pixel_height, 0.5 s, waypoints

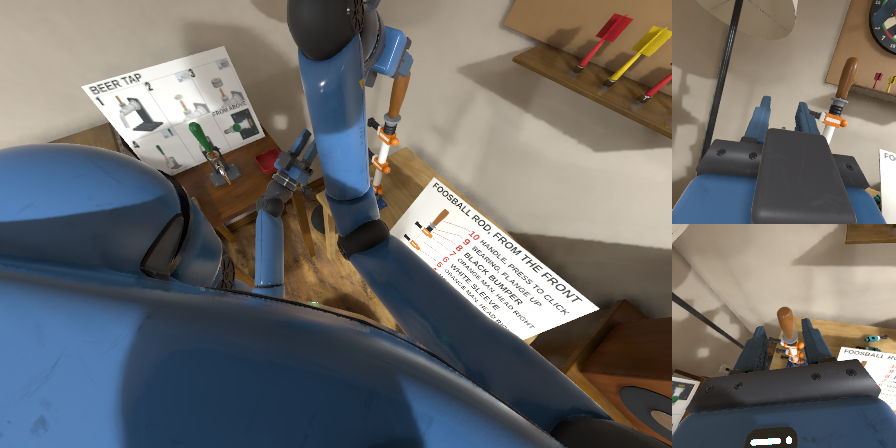R 100 211 452, 50 51 70, 82 0 -58, 48. L -65 423 506, 54 -47 70, 75 -12 -66, 37. Base. Camera 731, 0 87 49, 100 0 0

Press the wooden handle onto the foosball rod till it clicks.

done
